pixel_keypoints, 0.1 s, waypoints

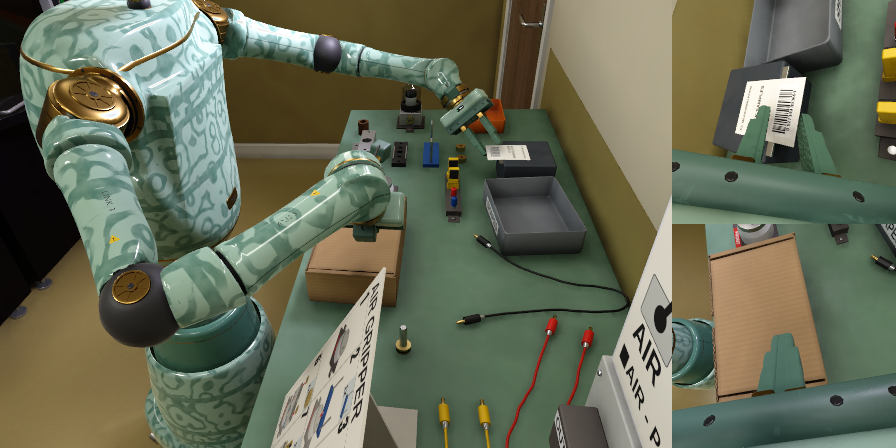R 62 3 853, 17 24 95, 98 4 -19, 0. L 353 -180 1166, 52 83 -20, -66 54 53, 29. Base. Camera 642, -7 -81 -58

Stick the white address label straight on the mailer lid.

R527471501529500501544501500 L625313495645383493661367496 B500500500
